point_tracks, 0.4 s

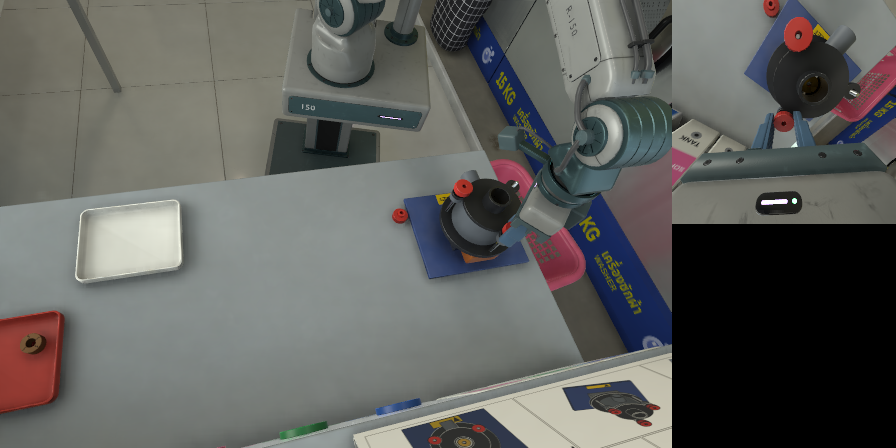R 273 10 604, -10 46 88, 57 -70 43, 27. Camera 1463, 11 -46 -88
0: (559.4, 186.7, 0.499)
1: (506.4, 240.1, 0.594)
2: (517.7, 218.7, 0.614)

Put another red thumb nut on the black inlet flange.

0: (557.7, 187.6, 0.499)
1: (505.5, 230.6, 0.603)
2: (516.6, 227.7, 0.608)
